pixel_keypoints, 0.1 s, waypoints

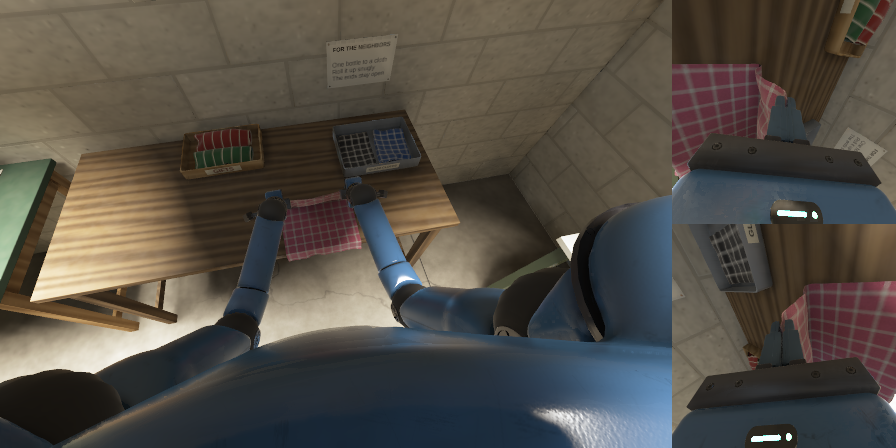R 47 -126 959, -13 -22 97, 15 96 24, 6. L -203 -80 935, -13 -22 97, -15 -96 -24, 2. Base. Camera 932, 0 -48 -88

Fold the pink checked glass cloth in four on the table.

R520463490513456494514462491 L440484489443470491444483493 B500500500
